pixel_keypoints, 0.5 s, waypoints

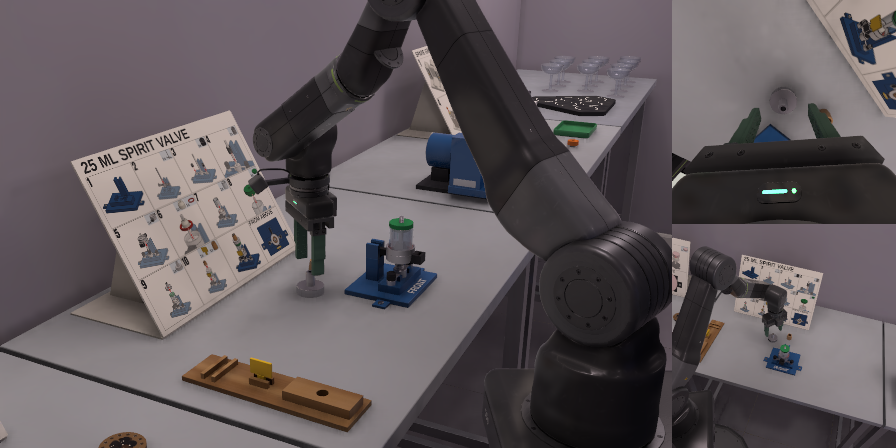R -46 61 1343, 0 94 34, -39 -32 87, 68. Base. Camera 578, 0 -94 -34

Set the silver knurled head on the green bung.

R474490511 B500500500
